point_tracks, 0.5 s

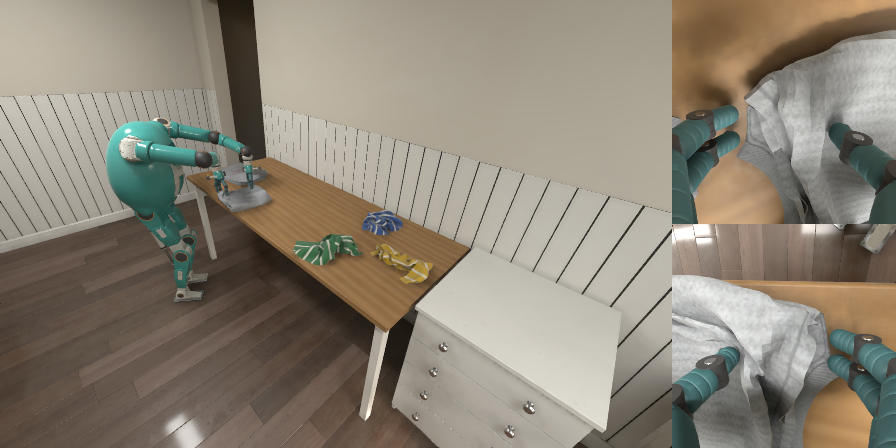R -752 -211 1870, 11 91 39, -74 -19 65, 73, tips 0 -45 146, 12 44 147, -12 44 147. L -599 -271 1980, 3 94 34, 35 31 -88, 73, tips 0 46 145, 12 -44 147, -12 -44 146. Base. Camera 1666, 5 -85 -52
0: (217.6, 173.8, 1.823)
1: (225.8, 192.3, 1.840)
2: (219.2, 190.7, 1.900)
3: (0.000, -0.045, 0.146)
4: (0.012, 0.044, 0.147)
5: (-0.012, 0.044, 0.147)
10: (247.9, 167.6, 1.939)
11: (250.8, 186.0, 1.939)
12: (249.7, 183.4, 2.021)
13: (0.000, 0.046, 0.145)
14: (0.012, -0.044, 0.147)
15: (-0.012, -0.044, 0.146)
base: (0.000, 0.000, 0.000)

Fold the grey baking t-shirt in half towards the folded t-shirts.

0: (217.9, 174.8, 1.826)
1: (226.2, 193.2, 1.842)
2: (219.5, 191.6, 1.902)
4: (0.012, 0.044, 0.146)
10: (248.0, 168.5, 1.942)
11: (250.9, 186.9, 1.942)
12: (249.9, 184.3, 2.024)
13: (0.000, 0.045, 0.145)
